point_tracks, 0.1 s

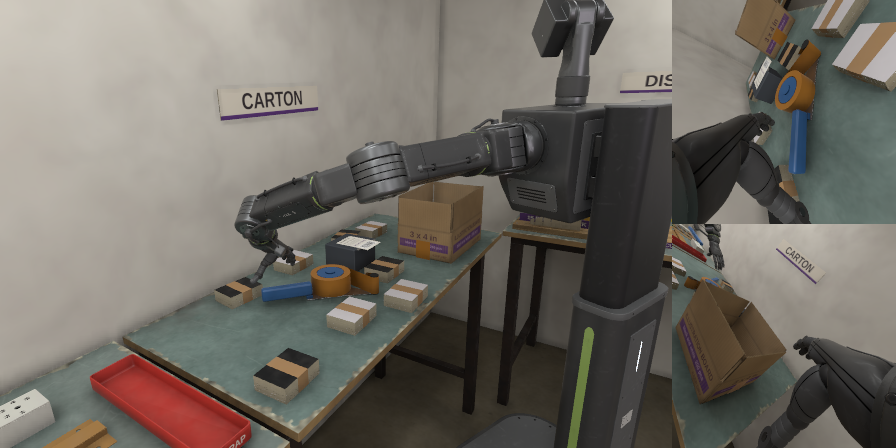R 573 -199 1490, -27 90 33, -96 -29 2, 81, tips 13 -31 89, 18 110 90, 3 111 91, -10 111 88, -26 105 69. L -153 123 1036, -26 88 40, -52 23 -82, 81, tips 13 31 88, 18 -110 90, 4 -110 91, -11 -111 88, -26 -105 70. Base. Camera 531, -4 -95 -30
0: (514.8, 131.8, 1.451)
1: (514.7, 169.8, 1.489)
2: (486.6, 161.4, 1.491)
3: (0.013, -0.031, 0.089)
4: (0.018, 0.110, 0.090)
5: (0.003, 0.111, 0.091)
6: (-0.010, 0.111, 0.088)
7: (-0.026, 0.105, 0.069)
10: (281.5, 230.6, 0.987)
11: (257.3, 281.2, 0.994)
12: (284.2, 267.6, 1.077)
13: (0.013, 0.031, 0.088)
14: (0.018, -0.110, 0.090)
15: (0.004, -0.110, 0.091)
16: (-0.011, -0.111, 0.088)
17: (-0.026, -0.105, 0.070)
base: (0.000, 0.000, 0.000)

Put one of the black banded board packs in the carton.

0: (514.6, 131.9, 1.452)
1: (514.6, 169.9, 1.490)
2: (486.5, 161.5, 1.492)
10: (281.6, 230.6, 0.988)
11: (257.4, 281.1, 0.995)
12: (284.2, 267.5, 1.078)
base: (0.023, 0.044, -0.068)
